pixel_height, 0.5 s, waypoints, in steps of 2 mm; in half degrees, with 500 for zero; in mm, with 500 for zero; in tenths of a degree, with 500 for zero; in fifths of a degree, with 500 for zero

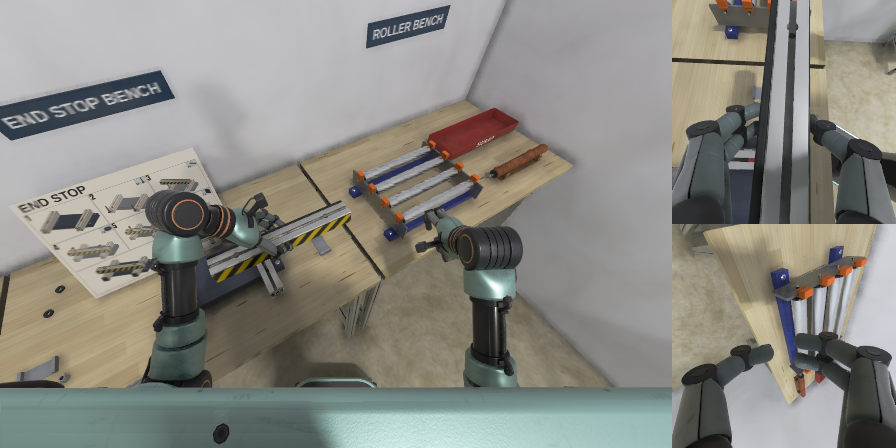R 245 537 355, 1 77 64, -30 -60 74, 20, tips 0 -19 130, 12 18 130, -12 18 131. L -129 503 322, 53 79 31, 50 0 -87, 45, tips 0 31 145, 12 -31 147, -12 -31 147. Base. Head 0 54. Camera 1572, 0 81 58, 100 0 0

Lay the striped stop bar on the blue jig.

R431232519500500499501t500500500i500500500m500500500 L278236535500500500485t500471490i500523494m500523494 B463603504 E499500
